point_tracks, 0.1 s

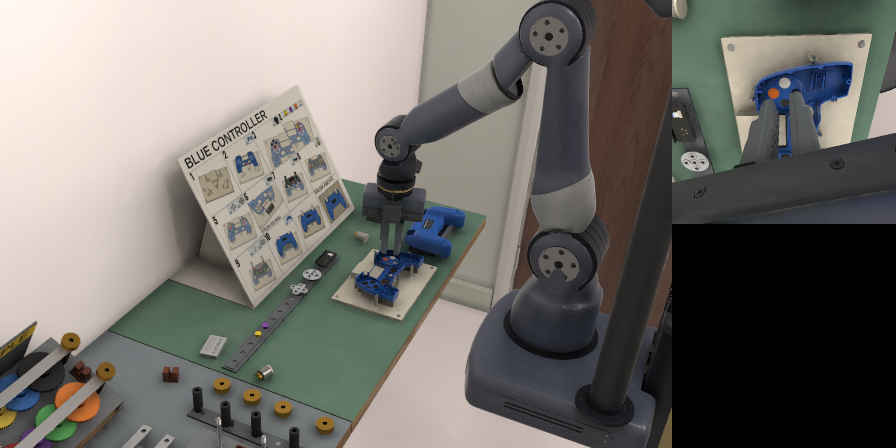R 104 43 1501, -3 86 51, 98 12 -14, 12. Base. Camera 858, 4 -86 -51
0: (394.2, 189.7, 1.439)
1: (381.2, 244.5, 1.503)
2: (398.3, 246.7, 1.498)
base: (0.000, 0.000, 0.000)

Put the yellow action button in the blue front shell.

0: (378.7, 190.6, 1.410)
1: (366.1, 246.8, 1.472)
2: (383.5, 248.2, 1.470)
